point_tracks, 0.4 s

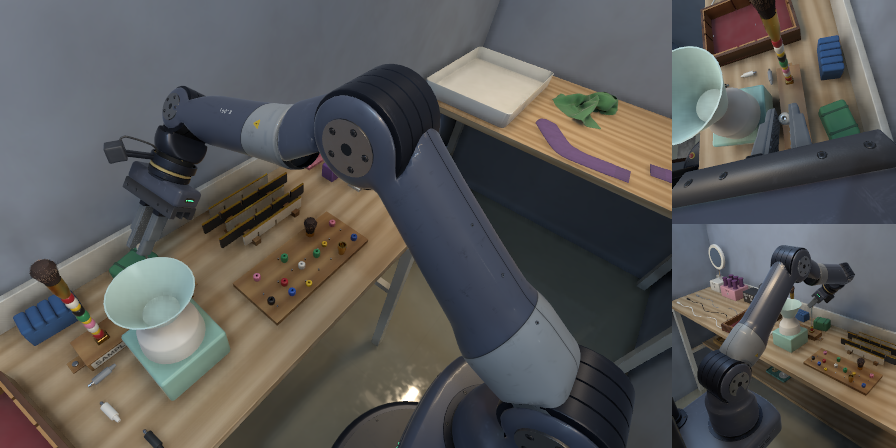R -316 32 596, -44 88 16, -82 -47 32, 15. Base. Camera 659, 8 -67 -73
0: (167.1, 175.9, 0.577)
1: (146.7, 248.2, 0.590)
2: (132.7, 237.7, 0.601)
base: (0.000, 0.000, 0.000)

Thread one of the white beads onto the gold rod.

0: (176.5, 205.7, 0.626)
1: (156.4, 271.0, 0.640)
2: (145.4, 262.6, 0.649)
